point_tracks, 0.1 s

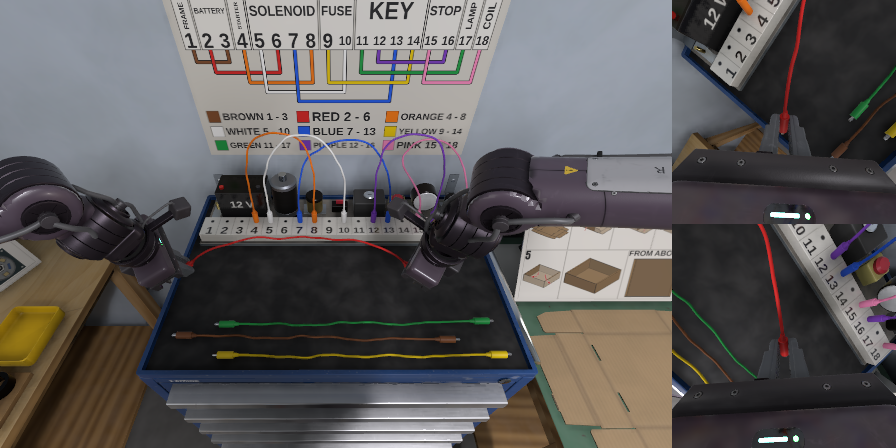R 143 80 616, -13 37 92, 53 -76 38, 11. L -283 79 615, 12 36 93, 53 77 -36, 11. Base. Head 0 46. Camera 584, 0 -70 -72
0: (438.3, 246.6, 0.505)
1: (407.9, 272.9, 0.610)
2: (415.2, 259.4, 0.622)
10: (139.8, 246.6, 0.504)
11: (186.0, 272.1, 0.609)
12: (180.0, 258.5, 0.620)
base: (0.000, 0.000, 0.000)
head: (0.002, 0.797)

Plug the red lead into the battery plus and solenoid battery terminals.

0: (430.0, 242.2, 0.513)
1: (397.6, 259.5, 0.623)
2: (403.4, 251.6, 0.630)
10: (139.1, 243.2, 0.512)
11: (189.1, 259.5, 0.623)
12: (183.9, 251.5, 0.629)
